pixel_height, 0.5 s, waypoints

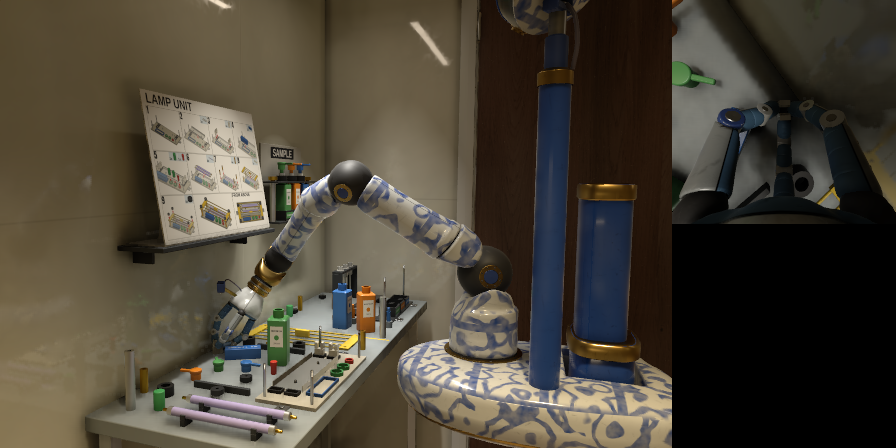R -283 401 1281, -56 80 -19, -14 14 98, 13, tips 0 -14 147, 11 7 147, -13 8 147. Base. Camera 430, 0 8 100, 100 0 0

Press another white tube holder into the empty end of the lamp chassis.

R220338035500500500487t500514491i483489487m516490489 B500500500
